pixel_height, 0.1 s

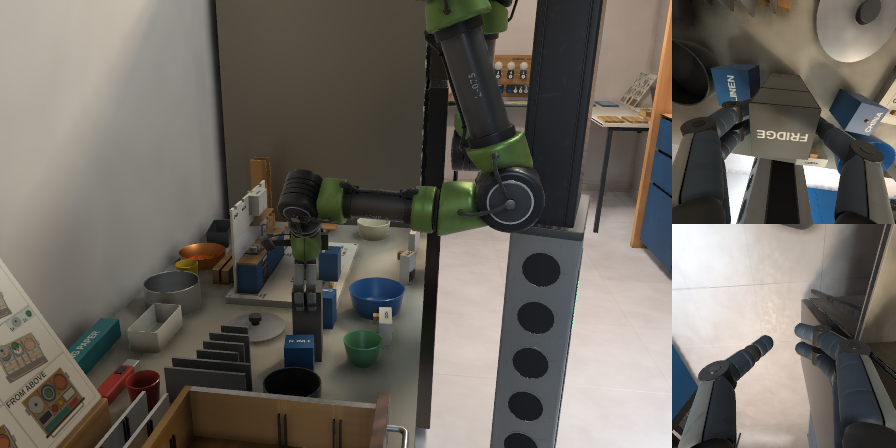R 469 489 1707, 0 100 0, -99 0 13, 23, tips 0 -21 146, 12 20 147, -12 20 147. L -58 508 1056, 0 100 0, 3 0 100, 50, tips 0 33 145, 12 -34 147, -12 -34 146. Base. Camera 640, 0 32 95, 100 0 0

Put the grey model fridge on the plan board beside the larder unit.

R492194151500500500501t500500500i500500500m500500500 L306289148500500500485t500479494i500518496m500518496 B500500500
